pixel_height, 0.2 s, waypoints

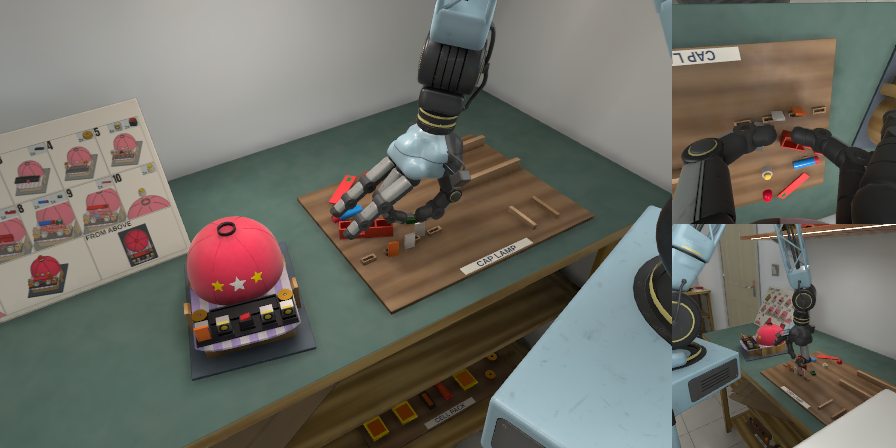R 92 582 697, -19 98 -7, -92 -21 -34, 17, tips 0 -21 158, 30 124 157, 0 19 160, -30 125 157. Camera 656, -4 64 77, 100 6 0

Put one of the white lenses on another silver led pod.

R409220071501500500499t500500500i500500500m500500500r500500500
